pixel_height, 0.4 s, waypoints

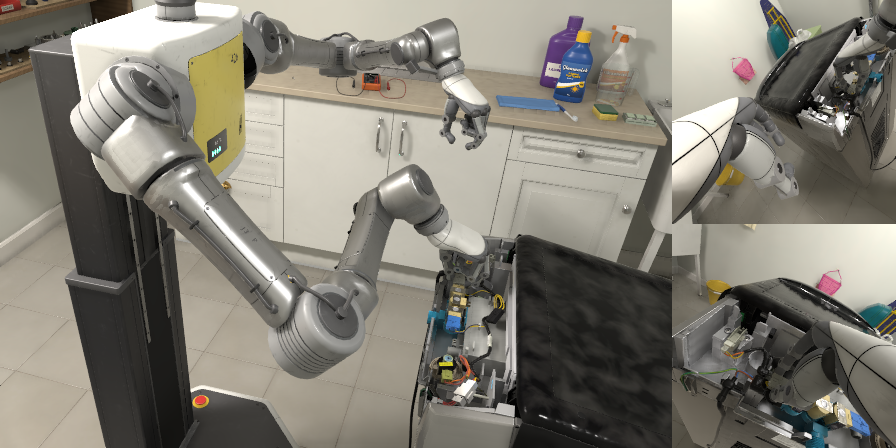R 277 643 899, 11 98 16, 96 -6 -27, 15, tips 15 30 136, 23 62 137, 6 62 137, -11 47 60. L 298 482 1171, 0 100 0, -71 0 70, 16, tips 16 -28 122, 17 -73 124, 7 -47 80, -11 -44 71. Base. Camera 700, 3 51 86, 100 -5 0

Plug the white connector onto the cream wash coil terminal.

R461277057500500500486t507550476i498475489m499475485r500499500 L459144218500500500501t501500500i500500500m500500500r500500501 B500500500
